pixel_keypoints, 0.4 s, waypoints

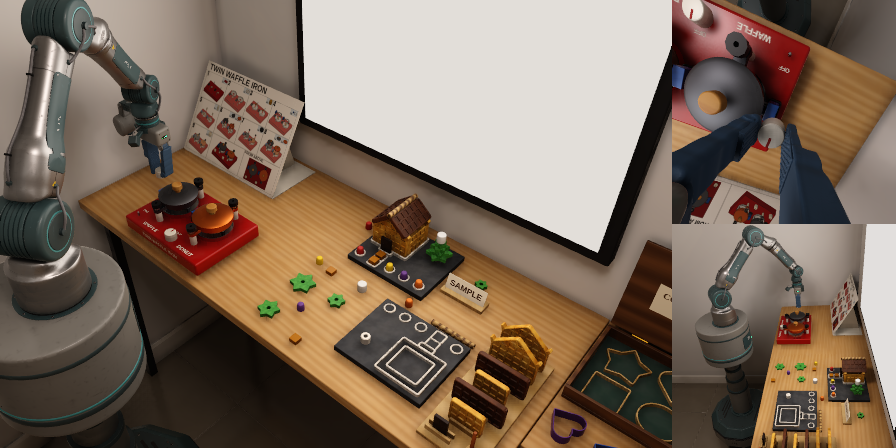R -504 -156 1778, -1 78 63, -81 -37 45, 30. Base. Camera 1139, 0 -77 -63

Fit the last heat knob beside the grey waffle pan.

R291397476304455479295448476 B500500500
